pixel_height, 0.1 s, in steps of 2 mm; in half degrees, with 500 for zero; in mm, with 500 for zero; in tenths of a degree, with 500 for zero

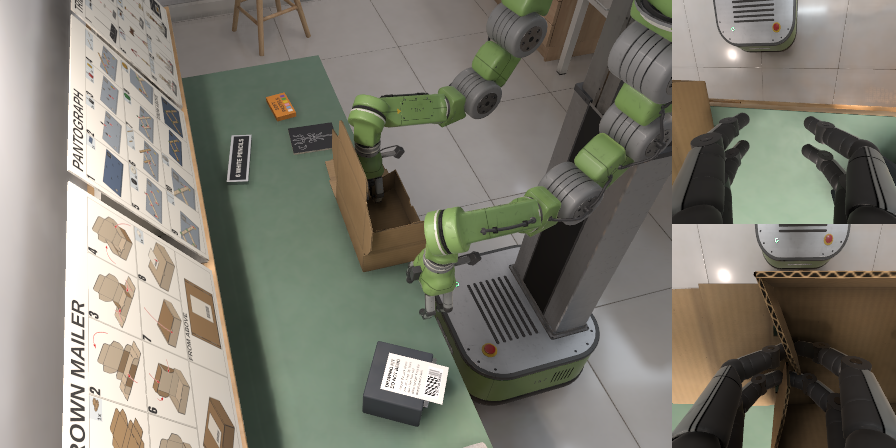R 58 1107 1051, -1 100 -1, 28 -1 -96, 0, tips 18 4 141, 18 17 141, -18 7 139, -18 -8 142. L 175 1064 715, -3 99 13, 25 13 -96, 62, tips 18 29 146, 18 -48 152, -18 -51 152, -18 30 147. Base. Camera 1919, -1 76 65, 100 1 0

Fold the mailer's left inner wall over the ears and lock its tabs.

R366197399501501499500t500507496i500493500m500492498r500506498 L413286431501500500494i500507499m500507499r500500500 B500500500
